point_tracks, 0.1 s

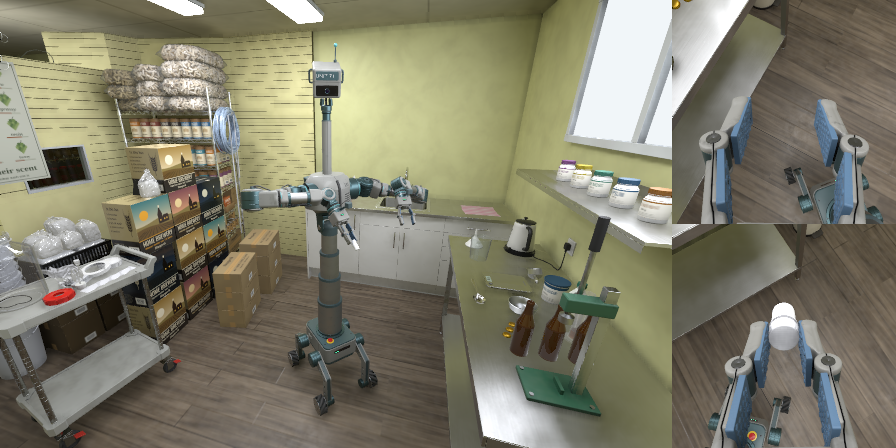R 66 66 1258, 48 85 -22, -72 23 -66, 22. L 353 -10 1454, 12 90 -41, -99 6 -16, 49. Base. Camera 856, 0 -94 -34
0: (336.9, 214.7, 1.284)
1: (353.8, 237.1, 1.272)
2: (347.0, 239.8, 1.244)
10: (401.5, 199.7, 1.503)
11: (399.9, 221.3, 1.448)
12: (413.2, 220.5, 1.459)
base: (0.000, 0.000, 0.000)

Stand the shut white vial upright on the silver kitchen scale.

0: (337.0, 214.6, 1.285)
1: (352.2, 237.6, 1.265)
2: (349.0, 238.9, 1.252)
10: (401.6, 199.7, 1.504)
11: (400.1, 221.3, 1.449)
12: (413.4, 220.5, 1.460)
base: (0.041, 0.049, 0.105)
